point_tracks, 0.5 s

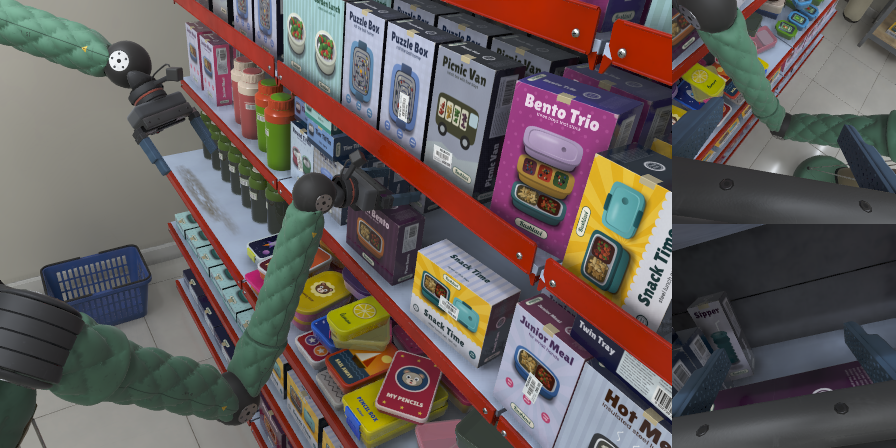R 136 -87 1311, 86 -13 49, 49 50 -72, 109. L -284 -129 1162, 54 84 5, -59 42 -69, 110. Camera 832, 4 -84 -55
0: (350.5, 188.8, 1.252)
1: (381.4, 170.1, 1.357)
2: (414.7, 197.0, 1.264)
10: (152.4, 102.9, 1.156)
11: (160.7, 168.0, 1.117)
12: (211.9, 144.6, 1.206)

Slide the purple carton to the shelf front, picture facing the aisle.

0: (309.7, 198.0, 1.213)
1: (344.9, 177.4, 1.318)
2: (376.5, 205.6, 1.225)
10: (152.4, 103.1, 1.156)
11: (160.7, 168.2, 1.117)
12: (211.9, 144.8, 1.206)
